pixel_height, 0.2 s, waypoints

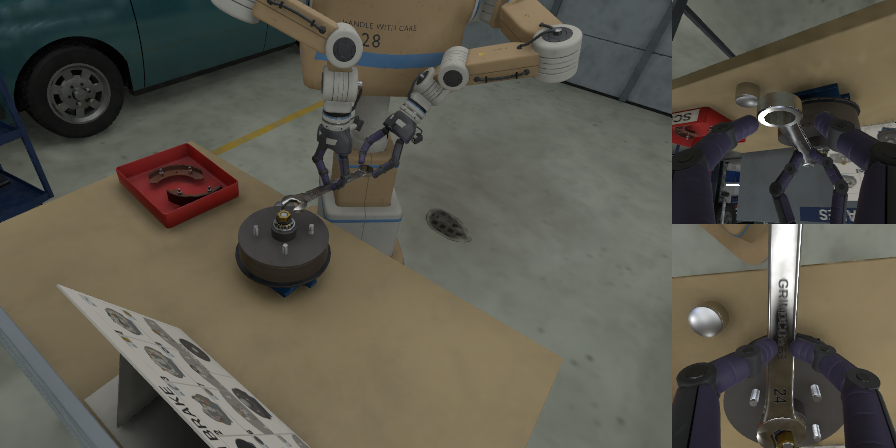R 35 575 811, 0 100 0, 70 0 -71, 9, tips 0 -13 143, 0 12 145. L 132 580 903, -55 77 -32, 50 0 -86, 45, tips 0 33 146, 0 -29 146. Base. Camera 744, 5 65 76, 100 -8 0

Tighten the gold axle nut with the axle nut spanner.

R330181170500501501491t500525486i500461472 L368165163499500500506t500502501i500495501 B500500500
